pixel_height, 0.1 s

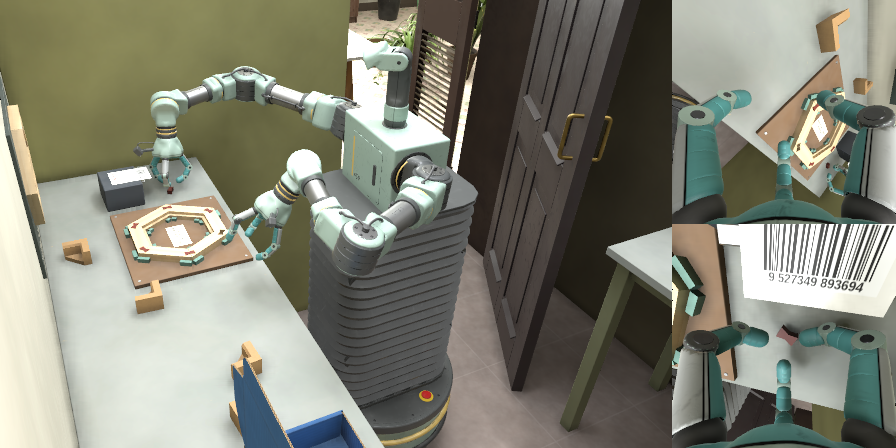R -466 982 1686, 2 98 -21, -5 21 98, 38, tips 0 -27 132, 23 13 133, -24 14 132. L -178 893 1270, -58 81 -12, -71 -57 -42, 83, tips 0 49 146, 43 -25 146, -43 -25 147. Base. Camera 1013, 3 55 84, 100 -5 0

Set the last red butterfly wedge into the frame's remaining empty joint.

R169188015500503501490t500505500i495498500m504498500 L246240120500500500499t500500500i500500500m500500500 B500500500
